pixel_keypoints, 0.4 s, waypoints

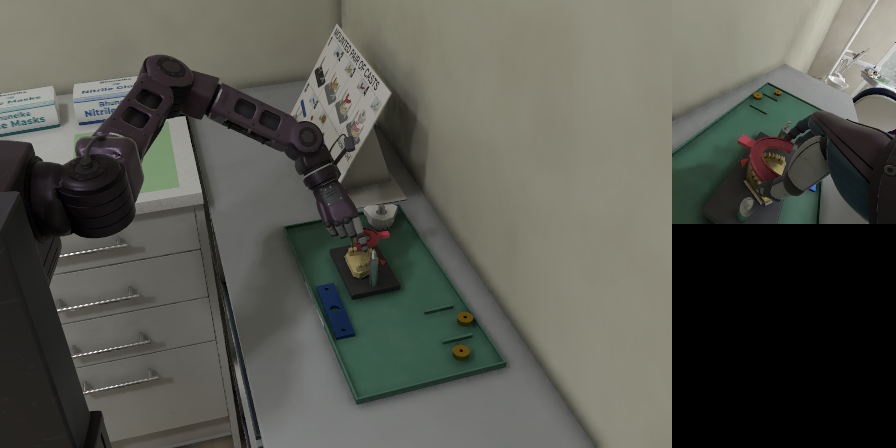R 41 21 1384, 35 71 61, 29 54 -79, 42, tips 14 3 105, 12 77 105, 5 38 53, -8 35 48, -18 35 43. Base. Camera 903, -3 -82 -57

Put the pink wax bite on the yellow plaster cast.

R498461510518520505525541514t500508500i500492500m500500500r500499501l501500500 B500500500
